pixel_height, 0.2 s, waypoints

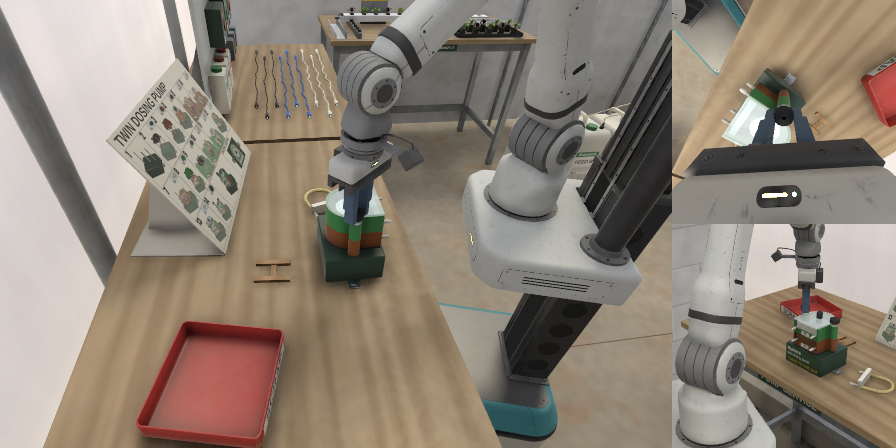R 49 414 526, -1 100 0, -62 0 -78, 26. Base. Camera 575, 2 64 77, 100 -3 0

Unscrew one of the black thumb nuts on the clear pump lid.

R356212160501441500491 B500500500
